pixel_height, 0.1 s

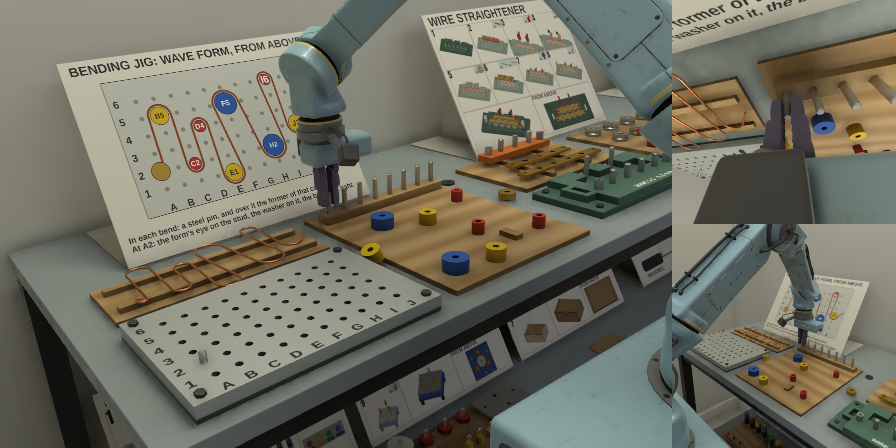R -35 319 920, 1 100 -1, 80 0 60, 7. Camera 368, -2 37 93, 100 6 0

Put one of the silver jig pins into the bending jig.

R325196048500500500493
